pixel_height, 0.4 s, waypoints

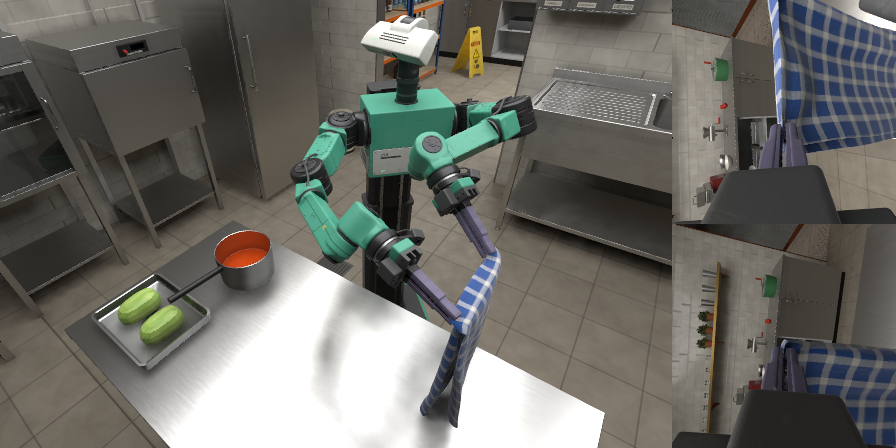R 164 497 395, 60 25 -76, -22 97 15, 2. L 265 490 540, 39 52 -76, -47 82 32, 3. Camera 831, -3 61 79, 100 4 0

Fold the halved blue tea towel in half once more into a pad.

R450313335500500500498 L485248341500500500497
